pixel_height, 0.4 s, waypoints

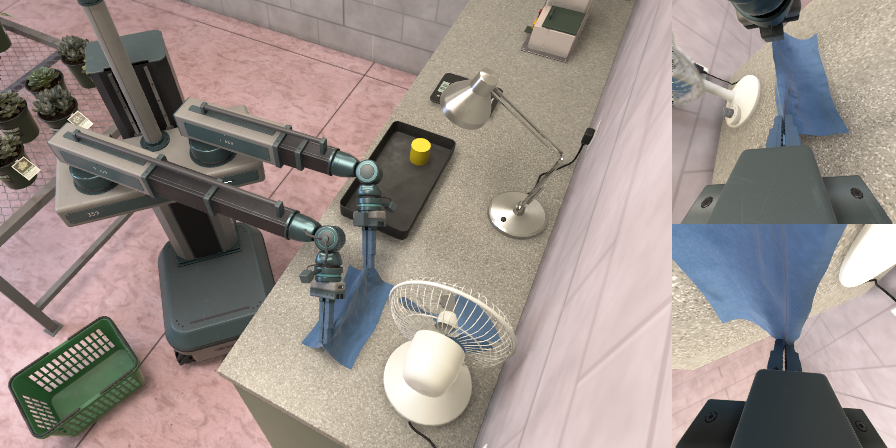R -59 1141 469, -7 57 -82, 75 -51 -42, 3. L 53 1141 673, -2 57 -82, -72 56 41, 3. Camera 1225, -2 82 58, 100 3 0

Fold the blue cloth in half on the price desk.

R349324129475489493503 L373244129476491497502
